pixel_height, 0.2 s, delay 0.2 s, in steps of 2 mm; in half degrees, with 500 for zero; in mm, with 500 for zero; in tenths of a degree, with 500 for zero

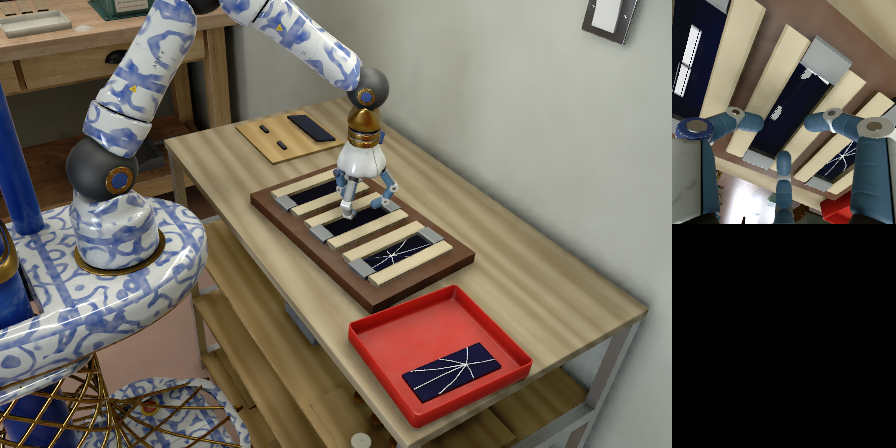R 66 693 994, -2 100 0, 60 1 -80, 49, tips 0 -33 134, 28 16 134, -28 16 134. Base. Camera 1592, 2 59 80, 100 -3 0

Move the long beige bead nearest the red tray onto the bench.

R393234450501501499501t500500500i500500499m499500500
